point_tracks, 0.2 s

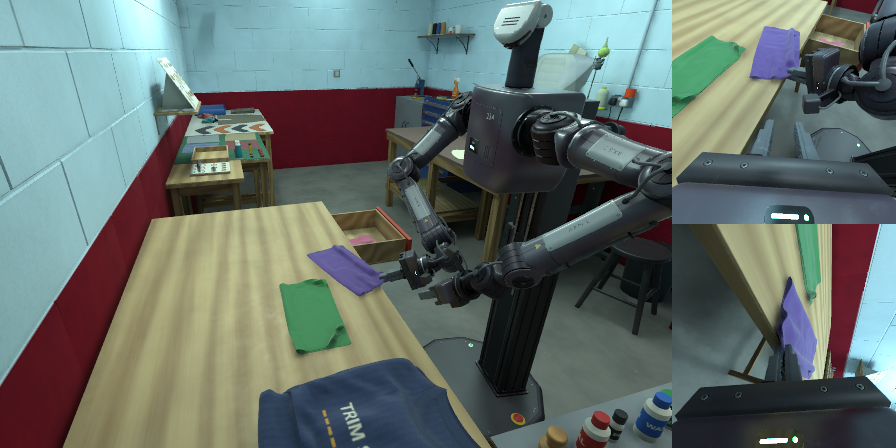R 151 169 1175, -87 31 38, -43 -86 -28, 3. L 246 183 993, -44 29 85, 83 -24 51, 29. Base. Camera 1463, 0 -91 -42
0: (419.4, 266.7, 1.129)
1: (384.3, 279.6, 1.178)
2: (381.5, 273.7, 1.172)
10: (460.3, 285.4, 0.891)
11: (433.7, 288.9, 1.005)
12: (421.0, 295.0, 0.980)
base: (0.000, 0.000, 0.000)

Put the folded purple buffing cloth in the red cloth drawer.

0: (419.5, 265.7, 1.128)
1: (384.2, 278.3, 1.176)
2: (381.7, 273.1, 1.171)
10: (460.1, 285.6, 0.891)
11: (433.6, 289.1, 1.006)
12: (420.8, 295.2, 0.981)
